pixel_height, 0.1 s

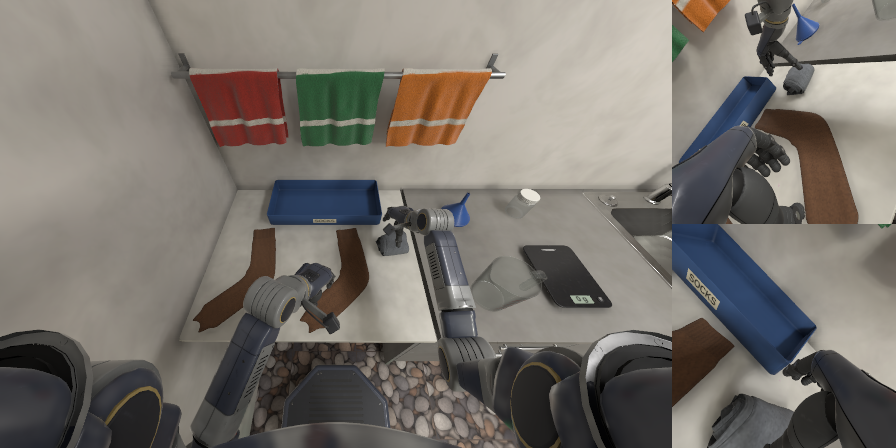R 195 630 464, -2 100 7, -25 -7 97, 96, tips 15 -10 124, 21 100 126, 4 104 125, -12 104 122, -28 103 103. L -40 584 222, 0 100 0, -50 0 -87, 46, tips 15 -16 124, 21 -77 125, 4 -77 125, -12 -78 122, -28 -80 109. Base. Head 0 52. Camera 985, 0 79 62, 100 0 0

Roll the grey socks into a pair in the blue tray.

R392231355503500500500t500501500i500502499m500500500r500500500l500500500 L320292401500500500501t500500500i500500500m500500499r500500500l501501499 B500500500
